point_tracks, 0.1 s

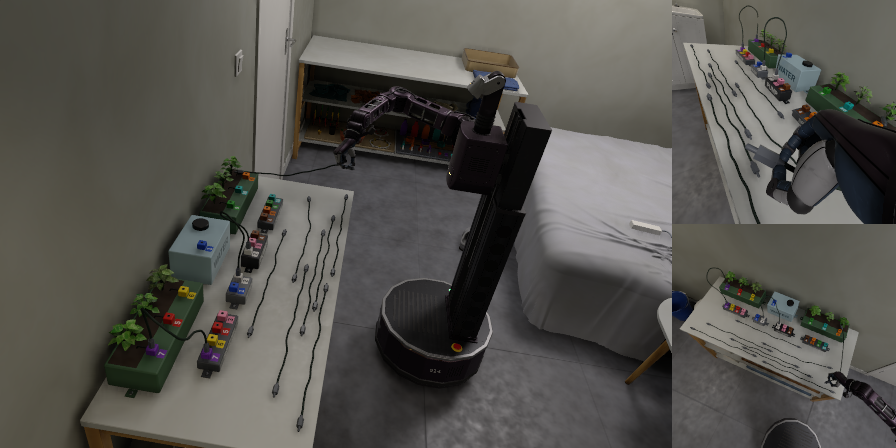R 39 -204 1885, 13 97 19, -85 21 -48, 0, tips 15 27 90, 17 41 91, 5 37 53, -9 34 48, -18 34 43. Base. Camera 1075, 12 -82 -57
0: (341.4, 136.4, 1.862)
1: (347.7, 168.2, 1.890)
2: (343.2, 169.0, 1.881)
3: (0.015, 0.027, 0.090)
4: (0.017, 0.041, 0.091)
5: (0.005, 0.037, 0.053)
6: (-0.009, 0.034, 0.048)
7: (-0.018, 0.034, 0.043)
base: (0.000, 0.000, 0.000)

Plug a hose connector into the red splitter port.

0: (342.0, 133.2, 1.855)
1: (348.5, 165.1, 1.883)
2: (344.0, 166.0, 1.873)
3: (0.017, 0.045, 0.081)
4: (0.019, 0.025, 0.078)
5: (0.005, 0.037, 0.054)
6: (-0.009, 0.035, 0.048)
7: (-0.018, 0.035, 0.043)
